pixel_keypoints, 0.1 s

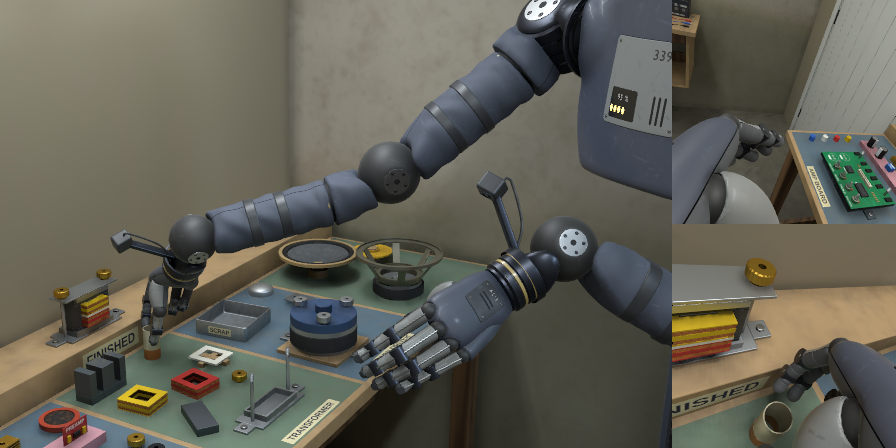R -300 172 1503, -24 94 24, -26 -30 92, 46, tips 15 16 124, 24 77 125, 6 77 125, -10 40 66, -22 39 59. L 56 130 1014, -75 48 46, 41 -21 89, 96, tips 15 12 123, 21 -106 124, 4 -106 125, -13 -107 122, -28 -104 102. Camera 678, 1 -95 -31

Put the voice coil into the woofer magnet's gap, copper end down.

R332553500320668499317643502t500500500i500500500m500500500r500501500l500500501 L638602500
